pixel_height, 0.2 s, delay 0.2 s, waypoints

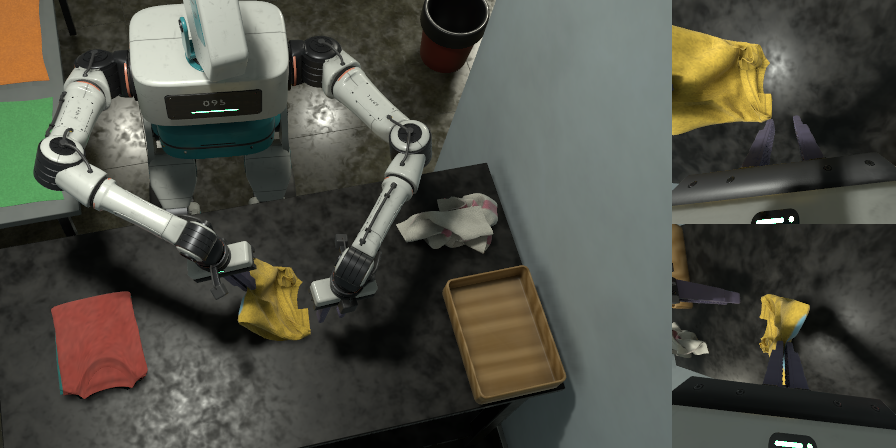R -58 1746 677, 35 93 5, -93 36 -12, 5. L 122 1788 631, -11 99 -1, 95 11 30, 36. Base. Camera 1882, 7 90 43, 100 -7 0

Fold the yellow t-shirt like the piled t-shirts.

R246278162500500497502 L330312095 B500500500
